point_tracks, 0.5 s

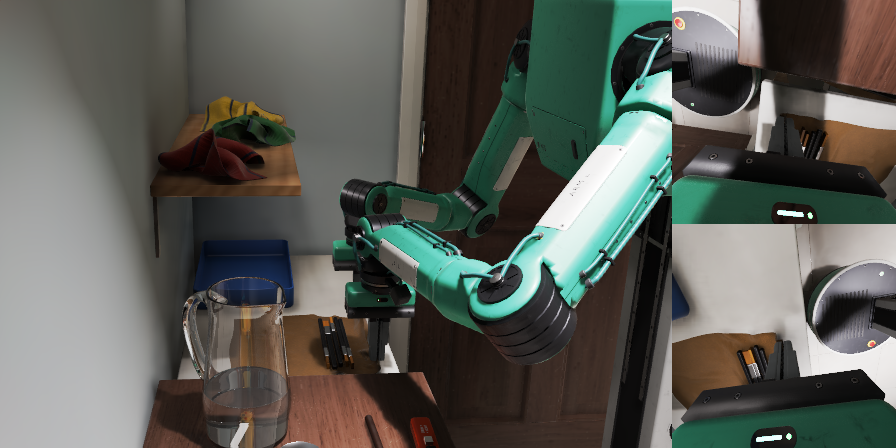R 49 152 1457, -2 95 30, 99 -1 10, 2. L 69 218 1252, -3 95 30, -99 0 -11, 2. Base. Camera 618, 2 -96 -30
0: (361.5, 242.7, 1.421)
1: (354.2, 300.2, 1.456)
2: (365.1, 300.0, 1.458)
10: (379.3, 285.5, 1.216)
11: (369.4, 351.2, 1.251)
12: (382.2, 350.9, 1.253)
base: (0.000, 0.000, 0.000)

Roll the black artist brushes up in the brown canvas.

0: (342.6, 237.8, 1.413)
1: (338.4, 295.8, 1.449)
2: (350.2, 295.0, 1.451)
10: (357.2, 279.5, 1.209)
11: (351.1, 345.9, 1.245)
12: (364.9, 344.9, 1.247)
